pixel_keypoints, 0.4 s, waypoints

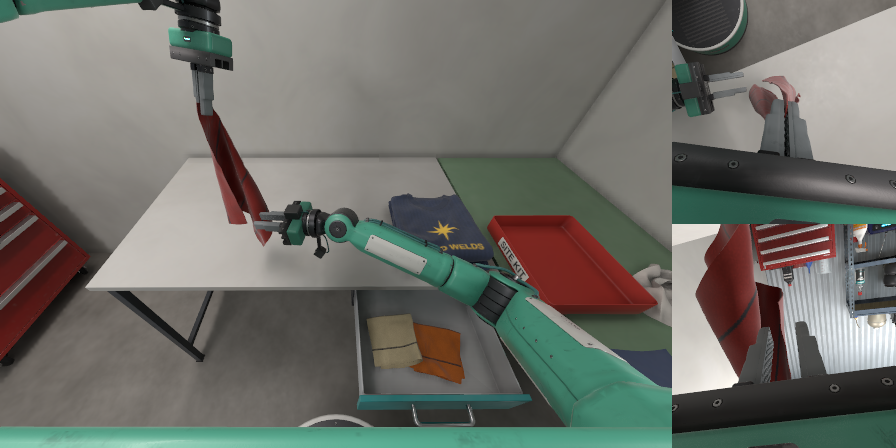R -187 -9 627, -97 -5 25, -21 70 -69, 23. L -259 -228 485, -18 87 46, -85 -37 37, 2. Base. Head 0 45. Camera 1469, 0 -70 -71

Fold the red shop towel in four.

R459498514 L364215500366324498371327502 B500500500 E500500
